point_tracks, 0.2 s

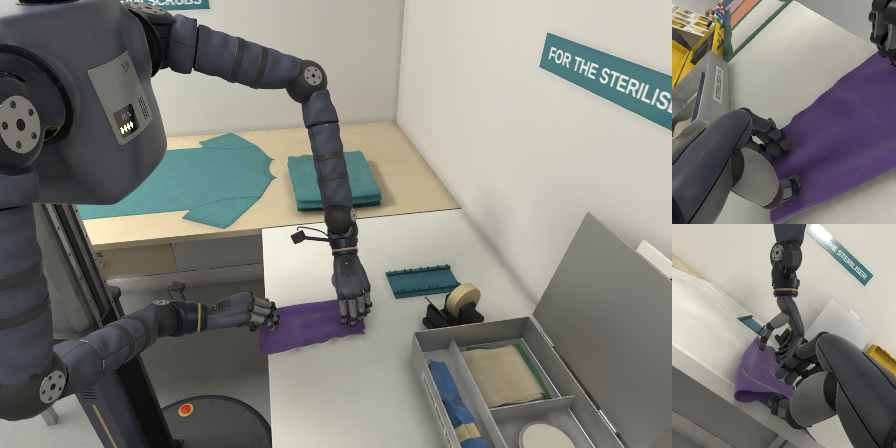R -155 217 988, 63 54 57, 73 -66 -19, 21, tips 15 29 124, 21 65 125, 4 65 125, -13 65 122, -28 67 110. L 19 206 1029, 2 84 54, -20 -53 82, 34, tips 15 -23 124, 21 -72 125, 4 -73 125, -12 -67 121, -28 -69 109. Base. Camera 1611, -1 -83 -56
0: (223.9, 296.6, 0.920)
1: (258.9, 326.2, 0.992)
2: (271.8, 314.9, 0.984)
3: (0.015, 0.029, 0.124)
4: (0.021, 0.065, 0.125)
5: (0.004, 0.065, 0.125)
6: (-0.013, 0.065, 0.122)
7: (-0.028, 0.067, 0.110)
10: (342.9, 271.5, 0.964)
11: (340.8, 304.0, 1.052)
12: (345.7, 320.2, 1.007)
13: (0.015, -0.023, 0.124)
14: (0.021, -0.072, 0.125)
15: (0.004, -0.073, 0.125)
16: (-0.012, -0.067, 0.121)
17: (-0.028, -0.069, 0.109)
base: (0.000, 0.000, 0.000)

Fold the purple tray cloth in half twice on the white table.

0: (224.4, 296.4, 0.920)
1: (259.5, 325.8, 0.992)
2: (272.1, 314.8, 0.984)
4: (0.021, 0.063, 0.125)
5: (0.004, 0.064, 0.125)
6: (-0.013, 0.063, 0.122)
7: (-0.028, 0.064, 0.110)
10: (342.7, 272.1, 0.966)
11: (340.5, 304.3, 1.054)
12: (345.5, 320.8, 1.009)
13: (0.015, -0.022, 0.125)
